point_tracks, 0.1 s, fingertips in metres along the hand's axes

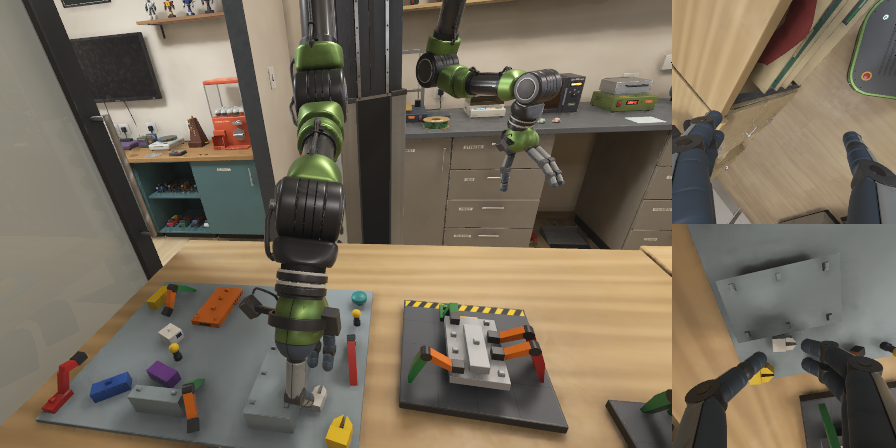R -31 210 452, 8 85 52, 27 -52 81, 37, tips 0 -28 146, 12 27 146, -12 26 147. L 500 -106 860, 26 96 11, -37 0 93, 126, tips 0 75 145, 12 -74 147, -12 -74 147. Base. Camera 1312, -8 -87 -48
0: (300.6, 313.9, 0.390)
1: (305.7, 395.8, 0.428)
2: (319.0, 358.4, 0.475)
3 thumb: (0.000, -0.028, 0.146)
4 index: (0.012, 0.027, 0.146)
5 middle: (-0.012, 0.026, 0.147)
10: (517.9, 137.0, 0.847)
11: (503.3, 185.4, 0.927)
12: (554.7, 179.2, 0.792)
13 thumb: (0.000, 0.075, 0.145)
14 index: (0.012, -0.074, 0.147)
15 middle: (-0.012, -0.074, 0.147)
base: (0.000, 0.000, 0.000)

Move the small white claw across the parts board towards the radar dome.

0: (301.4, 315.3, 0.392)
1: (306.3, 397.1, 0.430)
2: (319.6, 359.5, 0.477)
4 index: (0.012, 0.028, 0.147)
10: (517.7, 137.0, 0.847)
11: (503.2, 185.3, 0.928)
12: (554.5, 179.1, 0.792)
